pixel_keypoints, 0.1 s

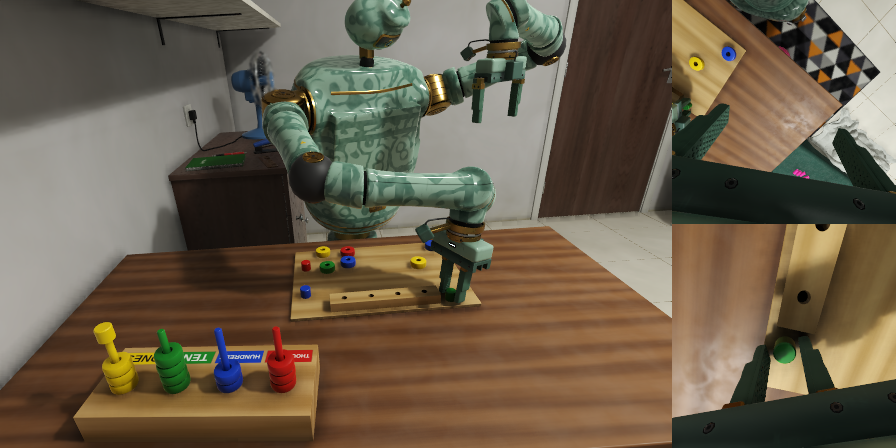R 234 135 756, -5 93 36, -48 -34 81, 32. L 372 -257 877, 6 91 42, 87 -25 42, 110. Camera 477, -5 -91 -42

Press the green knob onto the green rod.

R624519502618604519610596485 L664252500676330500637340500
